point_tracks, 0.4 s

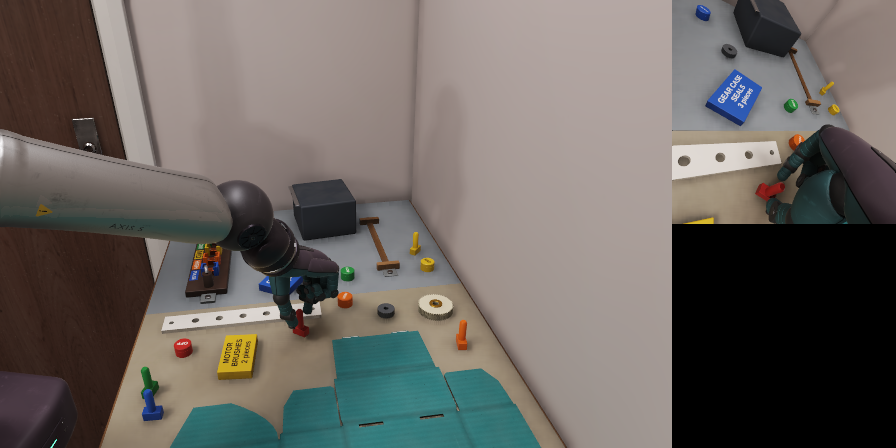R -52 128 737, 3 89 45, 54 -39 75, 11, tips 15 29 124, 15 65 125, 6 44 74, -10 40 66, -22 40 59. Base. Camera 483, -3 -89 -45
0: (293.8, 238.4, 0.683)
1: (292.9, 317.1, 0.725)
2: (305.4, 306.1, 0.748)
3: (0.015, 0.029, 0.124)
4: (0.015, 0.065, 0.125)
5: (0.006, 0.044, 0.074)
6: (-0.010, 0.040, 0.066)
7: (-0.022, 0.040, 0.059)
base: (0.000, 0.000, 0.000)

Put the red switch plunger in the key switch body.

0: (293.8, 238.3, 0.683)
1: (295.1, 315.1, 0.729)
2: (303.3, 307.9, 0.744)
3: (0.015, 0.036, 0.124)
4: (0.015, 0.057, 0.125)
7: (-0.021, 0.040, 0.059)
